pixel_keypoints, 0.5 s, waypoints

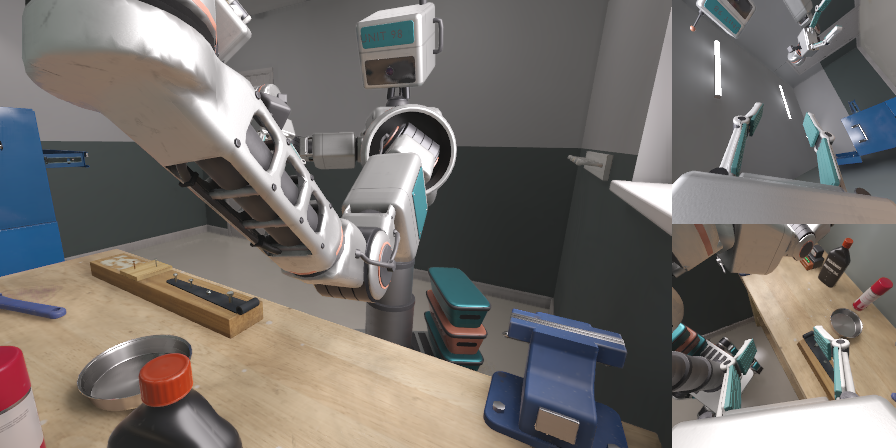R -127 -124 809, 27 85 -46, -76 -12 -64, 98. L -151 -215 403, -17 -45 88, -76 62 17, 71. Camera 395, 1 -97 -24

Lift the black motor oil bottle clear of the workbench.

R438388467465440417419426451 L287275446276415390342350535
